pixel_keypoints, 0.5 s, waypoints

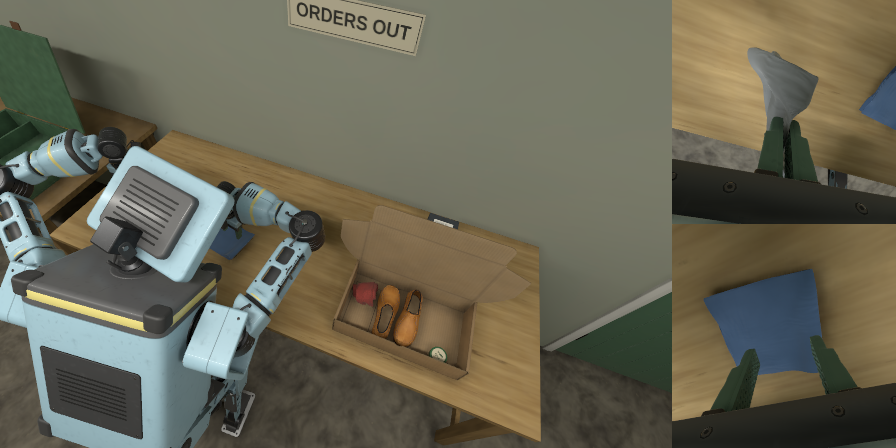R -384 28 1195, -14 56 82, 86 47 -18, 53. L -668 -112 1114, -6 60 80, 96 26 -12, 4. Base. Camera 1071, 6 -60 -79

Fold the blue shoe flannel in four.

R397491514394511513409525513 L280417460299457463295456462 B500500500
